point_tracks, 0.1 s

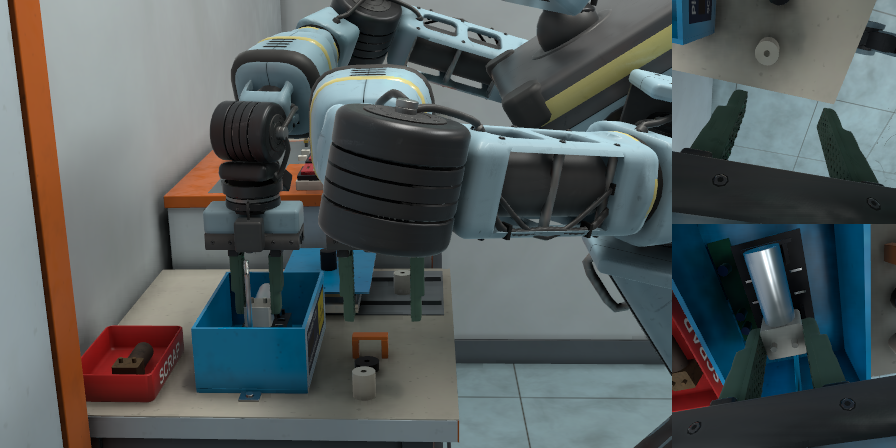R -93 94 1169, 3 96 28, 100 0 -10, 31. L 50 90 1045, 4 96 28, 100 -1 -10, 60. Base. Camera 1290, -4 -96 -27
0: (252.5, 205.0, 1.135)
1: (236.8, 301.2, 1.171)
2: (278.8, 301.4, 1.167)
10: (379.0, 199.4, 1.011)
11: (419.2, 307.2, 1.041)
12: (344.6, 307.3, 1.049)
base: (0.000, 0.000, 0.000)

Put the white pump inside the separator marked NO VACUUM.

0: (257.5, 206.8, 1.135)
1: (249.6, 301.9, 1.172)
2: (266.0, 302.8, 1.170)
10: (379.3, 199.2, 1.011)
11: (419.5, 307.0, 1.041)
12: (345.0, 307.2, 1.049)
